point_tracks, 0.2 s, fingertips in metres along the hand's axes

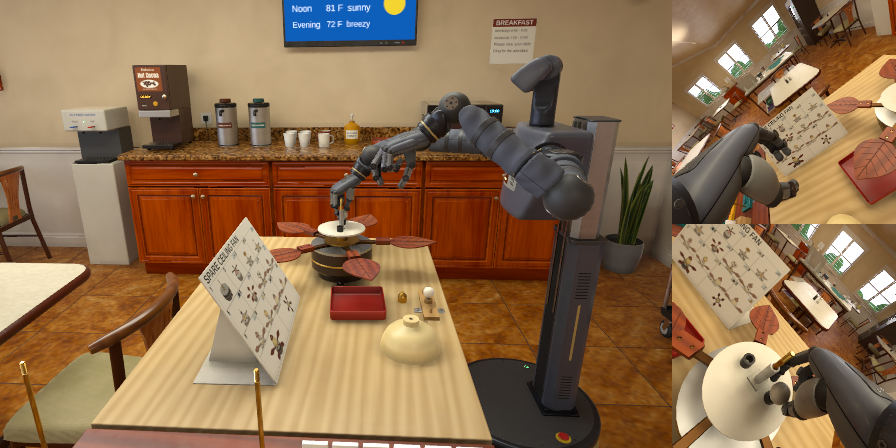R 20 -35 1594, -3 95 30, -96 6 -28, 7, tips -4 31 124, 34 62 125, 6 45 69, -10 42 62, -22 41 56. L 134 -104 1133, -17 93 32, 98 18 -2, 35, tips 14 -22 125, 24 -72 125, 6 -72 125, -10 -40 66, -21 -39 59. Base. Camera 1437, -1 -95 -32
0: (342.2, 178.4, 1.558)
1: (344.8, 212.6, 1.598)
2: (337.2, 213.0, 1.591)
3 thumb: (-0.004, 0.031, 0.124)
4 index: (0.034, 0.062, 0.125)
5 middle: (0.006, 0.045, 0.069)
6 ring: (-0.010, 0.042, 0.062)
7 little: (-0.022, 0.041, 0.056)
10: (400.6, 131.2, 1.094)
11: (401.3, 182.2, 1.133)
12: (379.1, 178.2, 1.133)
13 thumb: (0.014, -0.022, 0.125)
14 index: (0.024, -0.072, 0.125)
15 middle: (0.006, -0.072, 0.125)
16 ring: (-0.010, -0.040, 0.066)
17 little: (-0.021, -0.039, 0.059)
base: (0.000, 0.000, 0.000)

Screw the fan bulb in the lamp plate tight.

0: (342.2, 178.4, 1.558)
1: (343.8, 212.6, 1.597)
2: (338.2, 212.9, 1.592)
3 thumb: (0.005, 0.041, 0.124)
4 index: (0.028, 0.052, 0.123)
7 little: (-0.021, 0.041, 0.056)
10: (400.7, 131.2, 1.094)
11: (401.3, 182.3, 1.132)
12: (379.2, 178.3, 1.133)
13 thumb: (0.015, -0.022, 0.125)
16 ring: (-0.010, -0.041, 0.066)
